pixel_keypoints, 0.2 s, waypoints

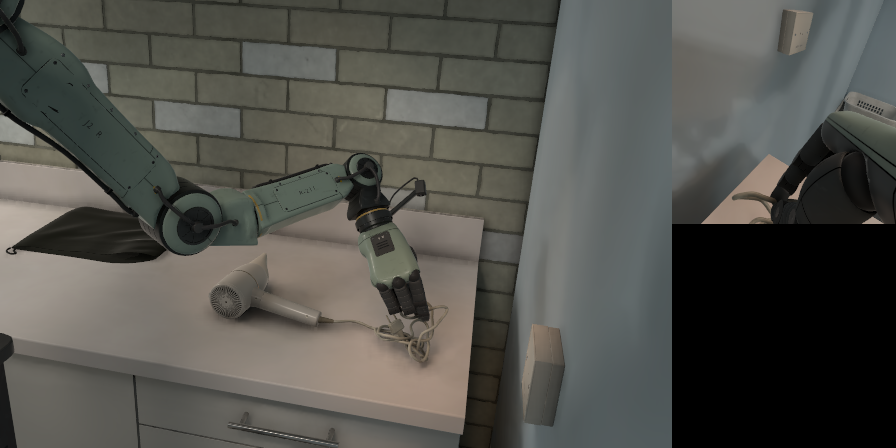R 147 153 1166, 38 85 35, 2 37 -93, 0, tips 16 47 146, 23 60 148, 8 54 76, -14 52 68. Camera 671, 4 -93 -37

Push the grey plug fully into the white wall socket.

R562547493586632491587641490t506521492i504481491m500499500r500499500
